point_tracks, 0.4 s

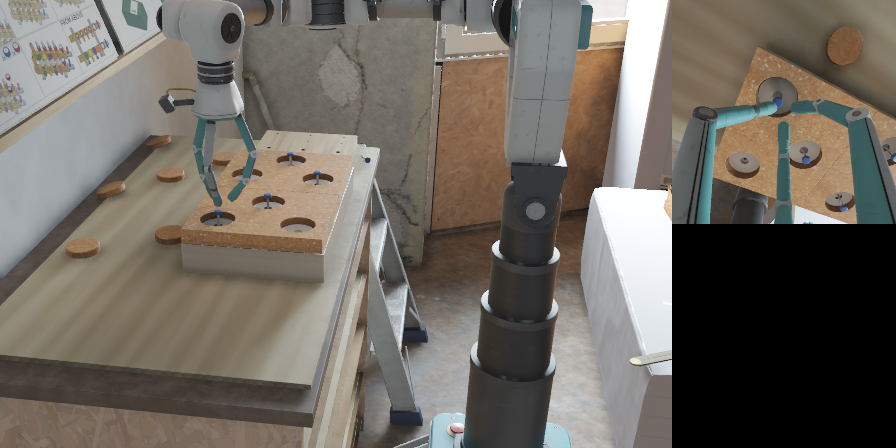R -197 -48 1417, -2 91 42, 20 -41 89, 20, tips 0 -17 200, 14 8 199, -14 8 199. Base. Camera 690, 1 -90 -43
0: (217.5, 128.0, 1.367)
1: (216.7, 199.3, 1.399)
2: (224.2, 190.5, 1.435)
3: (0.000, -0.017, 0.200)
4: (0.014, 0.008, 0.199)
5: (-0.014, 0.008, 0.199)
base: (0.000, 0.000, 0.000)

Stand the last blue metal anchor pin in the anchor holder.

0: (250.3, 73.3, 1.411)
1: (248.3, 143.4, 1.445)
2: (256.4, 136.1, 1.480)
5: (-0.015, 0.008, 0.199)
